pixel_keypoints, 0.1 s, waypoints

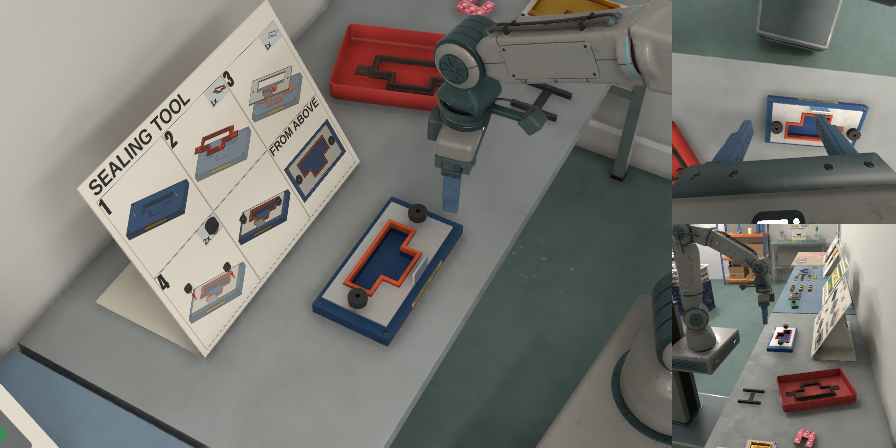R 167 -59 1408, 3 65 76, -34 73 -60, 80. Base. Camera 1194, -3 -65 -76

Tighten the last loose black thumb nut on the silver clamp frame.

R629336499633395499614471498 B500500500
